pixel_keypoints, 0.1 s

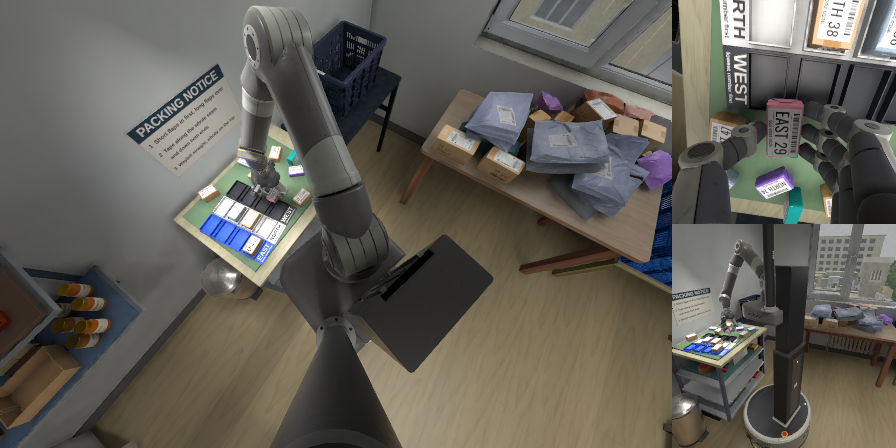R -280 -144 1006, 0 36 93, -92 -36 14, 42, tips 0 -34 176, 30 32 178, 0 32 178, -30 32 178. Base. Camera 984, 0 -36 -93

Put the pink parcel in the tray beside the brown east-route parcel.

R421440478433464481424458479t500504499i500498500m500498500r500498500 B500500500
